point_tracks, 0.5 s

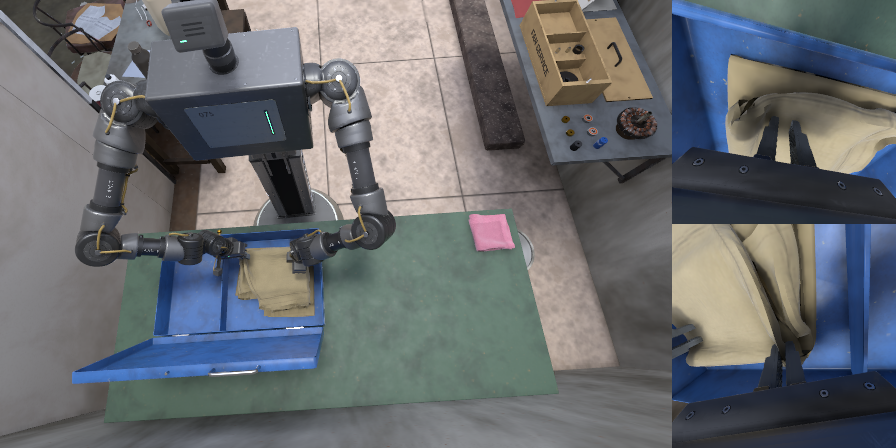R -349 126 1309, 33 31 89, -94 14 30, 7. L -154 157 1315, -22 38 90, 6 93 -37, 16. Base. Camera 1333, -3 -34 -94
0: (225.3, 248.1, 1.202)
1: (247.5, 255.2, 1.305)
2: (241.4, 256.0, 1.313)
10: (299.0, 254.3, 1.207)
11: (295.2, 268.0, 1.309)
12: (295.1, 258.9, 1.322)
base: (0.000, 0.000, 0.000)

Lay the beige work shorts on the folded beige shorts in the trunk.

0: (227.4, 248.7, 1.208)
1: (250.6, 255.4, 1.309)
2: (244.6, 256.2, 1.319)
10: (301.6, 254.2, 1.209)
11: (297.7, 267.9, 1.310)
12: (297.5, 258.8, 1.324)
